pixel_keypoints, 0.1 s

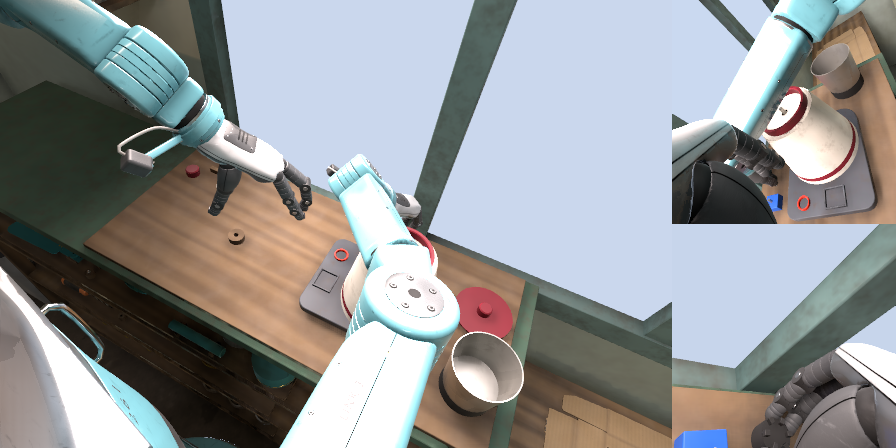R 116 20 798, -4 64 77, 92 -28 27, 20, tips 15 29 124, 24 65 125, 6 64 125. L -109 -20 559, -7 64 76, -100 -1 -8, 96, tips 15 15 122, 21 -104 125, 4 -109 124. Base. Camera 657, 7 -64 -76

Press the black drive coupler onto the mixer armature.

R569426454553496461564490457t501514496i499492498m500493497 L415376500t500500500i500497499m500501500 B500500500
